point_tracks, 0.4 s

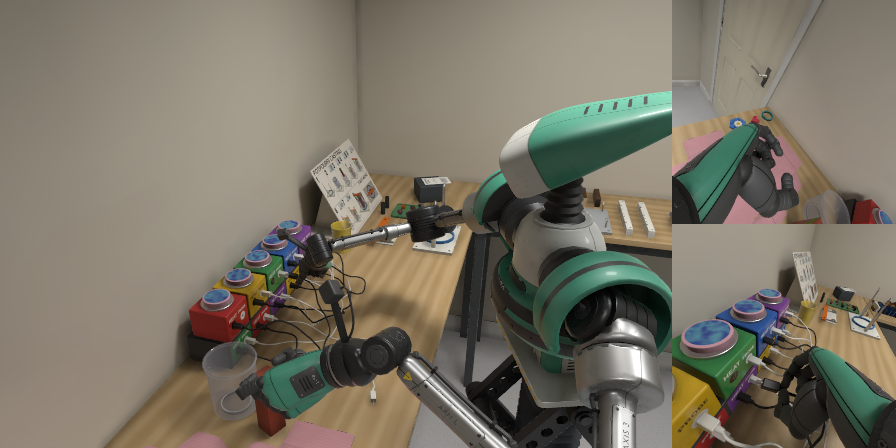R -99 158 1456, -39 76 52, 29 -43 85, 0, tips 17 38 106, 20 52 107, 6 45 62, -10 43 56, -22 42 51. L -112 224 798, -48 12 87, 75 -46 48, 15, tips 17 -26 106, 17 -68 107, 6 -44 74, -10 -40 66, -21 -39 60. Base. Camera 895, -4 -90 -43
0: (315.5, 247.8, 1.395)
1: (298.3, 281.2, 1.448)
2: (300.8, 277.5, 1.465)
3: (0.017, 0.038, 0.106)
4: (0.020, 0.052, 0.107)
5: (0.006, 0.045, 0.062)
6: (-0.010, 0.043, 0.056)
7: (-0.022, 0.042, 0.051)
10: (294.2, 379.6, 0.694)
11: (271.0, 362.1, 0.807)
12: (252.5, 375.6, 0.790)
13: (0.017, -0.026, 0.106)
14: (0.017, -0.068, 0.107)
15: (0.006, -0.044, 0.074)
16: (-0.010, -0.040, 0.066)
17: (-0.021, -0.039, 0.060)
base: (0.000, 0.000, 0.000)

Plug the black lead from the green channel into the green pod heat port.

0: (309.9, 257.2, 1.411)
1: (292.9, 288.9, 1.468)
2: (295.8, 285.2, 1.485)
3: (0.019, 0.051, 0.099)
4: (0.021, 0.041, 0.100)
7: (-0.021, 0.041, 0.051)
10: (294.1, 379.8, 0.694)
11: (270.9, 362.3, 0.806)
12: (252.4, 375.7, 0.790)
15: (0.006, -0.044, 0.073)
17: (-0.021, -0.040, 0.060)
